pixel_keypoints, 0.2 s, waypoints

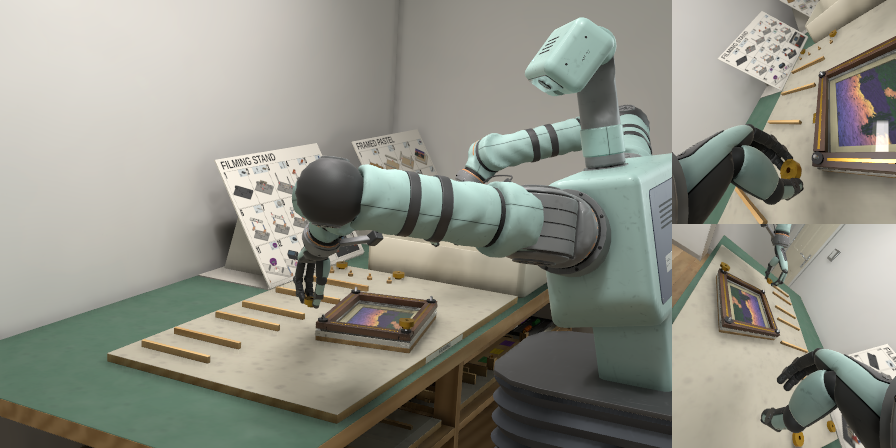R 227 34 1977, -4 98 20, -94 3 -34, 35, tips 12 16 105, 17 63 105, 3 63 105. L -41 129 1647, -4 98 19, 45 19 -87, 21, tips 13 -23 104, 18 -57 105, 4 -56 105. Base. Camera 560, 4 -98 -20

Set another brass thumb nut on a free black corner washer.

R612438500t500501500i500499500m500500500 L490511513491613518483608509t500491498i500507498m500503499 B500500500
